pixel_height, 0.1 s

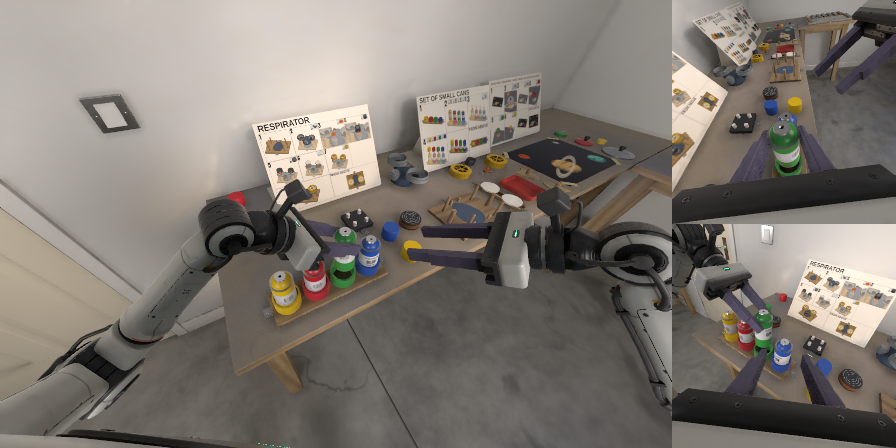R 173 344 293, -68 53 50, 59 -1 81, 63. L 22 376 325, 65 61 44, 56 -1 -83, 51. Base. Head 6 45. Camera 533, 0 71 71, 100 0 0

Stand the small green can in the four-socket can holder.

R421242189 L344245138500502500490 B500500500
